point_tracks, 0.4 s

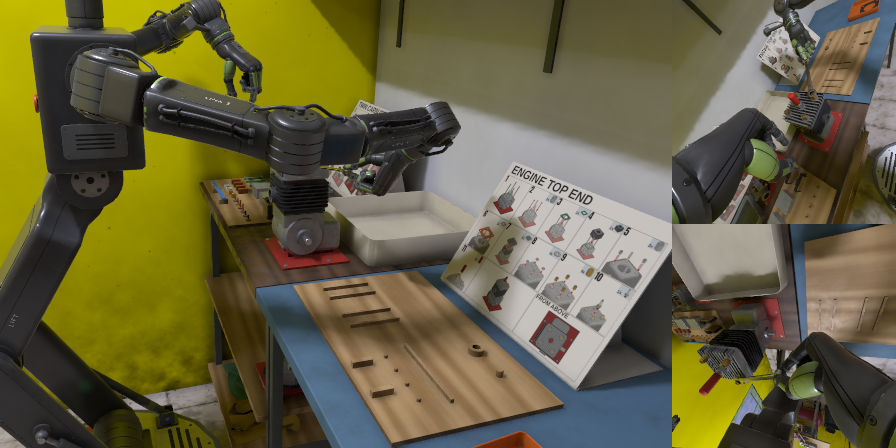R 27 -106 1176, -89 -9 45, 9 93 36, 0, tips 17 40 124, 17 49 124, 6 46 62, -11 43 55, -22 42 51. L -219 -287 1357, -5 93 36, -96 -15 26, 10, tips 15 -29 124, 15 -65 126, 6 -44 74, -10 -40 66, -22 -39 60. Base. Camera 559, 4 -94 -35
0: (403.4, 174.4, 1.122)
1: (347.7, 166.4, 1.172)
2: (348.5, 175.8, 1.180)
3: (0.017, 0.040, 0.124)
4: (0.017, 0.049, 0.124)
5: (0.006, 0.046, 0.062)
6: (-0.011, 0.043, 0.055)
7: (-0.022, 0.042, 0.051)
10: (241.5, 47.8, 1.314)
11: (236.3, 100.3, 1.361)
12: (247.9, 101.5, 1.353)
13: (0.015, -0.029, 0.124)
14: (0.015, -0.065, 0.126)
15: (0.006, -0.044, 0.074)
16: (-0.010, -0.040, 0.066)
17: (-0.022, -0.039, 0.060)
base: (0.000, 0.000, 0.000)

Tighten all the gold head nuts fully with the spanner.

0: (402.7, 173.5, 1.127)
1: (346.7, 165.8, 1.176)
2: (347.5, 175.3, 1.183)
3: (0.023, 0.082, 0.097)
4: (0.024, 0.016, 0.103)
5: (0.006, 0.045, 0.062)
6: (-0.010, 0.044, 0.055)
7: (-0.022, 0.042, 0.050)
10: (241.2, 47.7, 1.314)
11: (236.1, 100.2, 1.361)
12: (247.6, 101.4, 1.353)
15: (0.006, -0.043, 0.074)
